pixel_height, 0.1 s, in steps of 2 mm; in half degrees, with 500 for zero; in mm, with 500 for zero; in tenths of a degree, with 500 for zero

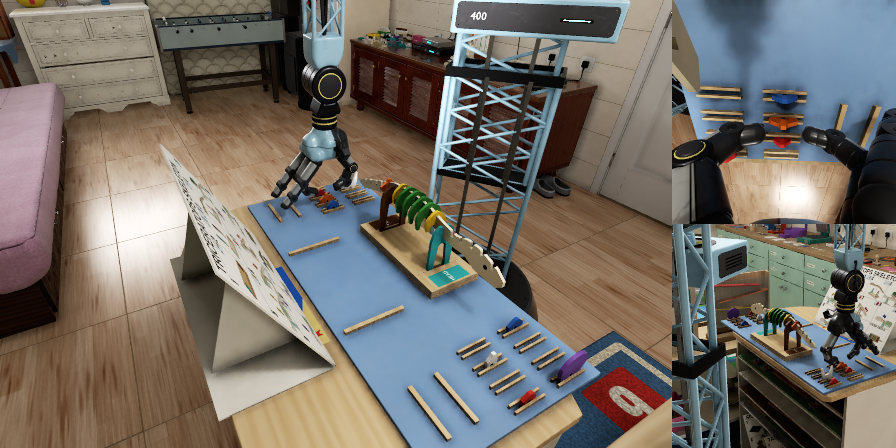R -29 515 921, 0 100 0, -88 0 -47, 44, tips 0 -34 158, 30 123 158, 0 32 160, -30 125 157. Base. Camera 1348, 0 56 83, 100 1 0

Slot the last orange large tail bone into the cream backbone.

R325191415500500500499t500500500i500502499m500500501r500501499 B500500500
